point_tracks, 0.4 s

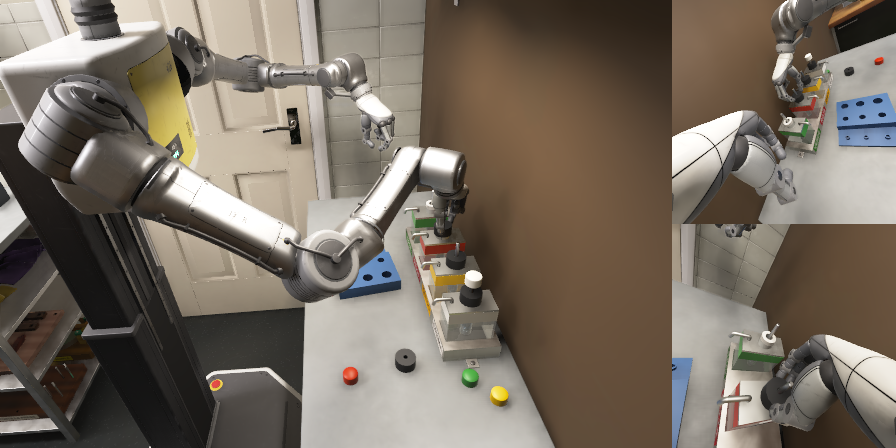R 267 -3 1034, 6 82 57, 50 -52 69, 34, tips 14 24 134, 26 75 136, 7 74 135, -11 47 60. L 117 -218 1208, 7 82 56, -73 -34 59, 6, tips 17 -34 123, 18 -67 124, 7 -46 80, -11 -43 71. Base. Camera 1615, -7 -82 -57
0: (447.8, 179.2, 0.965)
1: (439.5, 227.8, 1.015)
2: (446.5, 216.4, 1.053)
3: (0.014, 0.024, 0.134)
4: (0.026, 0.075, 0.136)
5: (0.007, 0.074, 0.135)
6: (-0.011, 0.047, 0.060)
10: (374.8, 106.5, 1.140)
11: (372.1, 146.2, 1.216)
12: (379.3, 148.3, 1.200)
13: (0.017, -0.034, 0.123)
14: (0.018, -0.067, 0.124)
15: (0.007, -0.046, 0.080)
16: (-0.011, -0.043, 0.071)
base: (0.000, 0.000, 0.000)

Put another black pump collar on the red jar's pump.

0: (448.4, 179.3, 0.965)
1: (441.1, 226.3, 1.020)
2: (446.2, 218.0, 1.047)
3: (0.017, 0.047, 0.128)
4: (0.024, 0.060, 0.132)
5: (0.007, 0.064, 0.132)
6: (-0.011, 0.047, 0.061)
10: (374.8, 106.5, 1.140)
11: (372.1, 146.2, 1.216)
12: (379.2, 148.3, 1.201)
15: (0.007, -0.047, 0.080)
16: (-0.010, -0.044, 0.071)
